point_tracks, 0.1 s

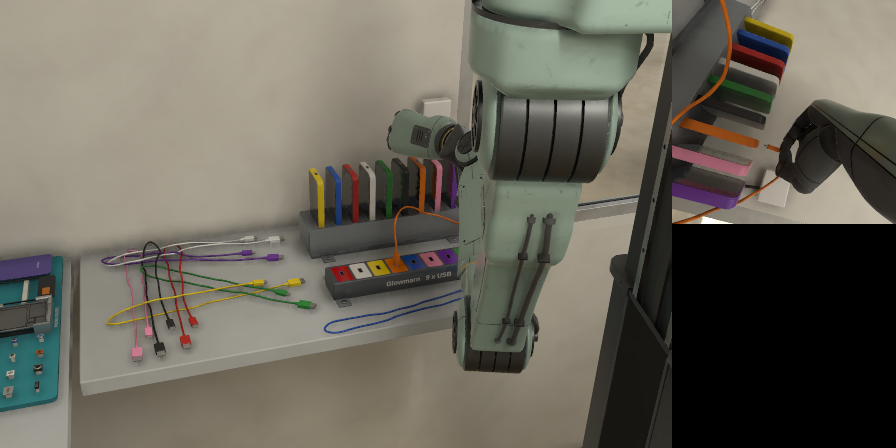R 158 -167 1502, 19 -19 97, -96 -23 14, 0, tips 22 50 129, 25 63 132, 8 54 75, -14 52 67. Camera 1612, -1 -88 -47
0: (411.0, 142.0, 1.386)
1: (421.7, 137.9, 1.500)
2: (411.6, 135.6, 1.503)
3: (0.022, 0.050, 0.129)
4: (0.025, 0.063, 0.132)
5: (0.008, 0.054, 0.075)
6: (-0.014, 0.052, 0.067)

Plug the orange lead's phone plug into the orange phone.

0: (412.7, 136.3, 1.385)
1: (422.5, 137.2, 1.501)
2: (412.4, 135.0, 1.504)
3: (0.025, 0.067, 0.118)
4: (0.029, 0.045, 0.119)
5: (0.008, 0.055, 0.073)
6: (-0.014, 0.053, 0.065)
